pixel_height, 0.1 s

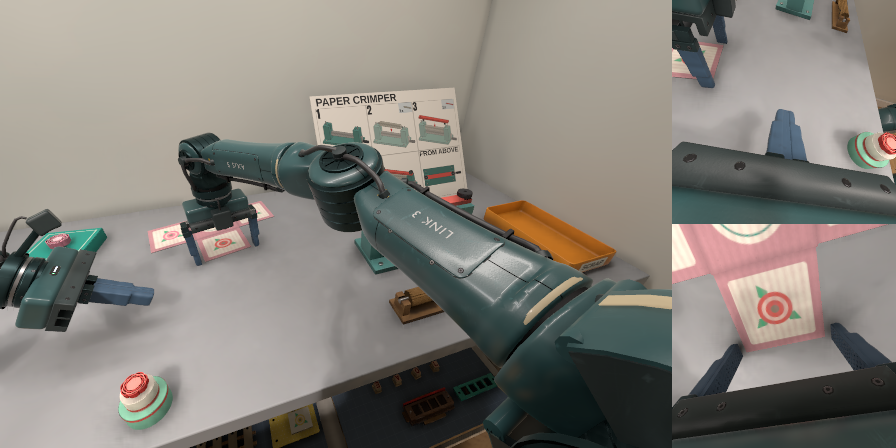R -230 384 490, -1 100 1, 85 0 53, 110. L -294 337 313, 77 55 33, 39 1 -92, 0. Base. Camera 396, 0 55 84, 100 0 0

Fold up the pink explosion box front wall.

R227249008499499500497 L143295059500500500500 B500500500
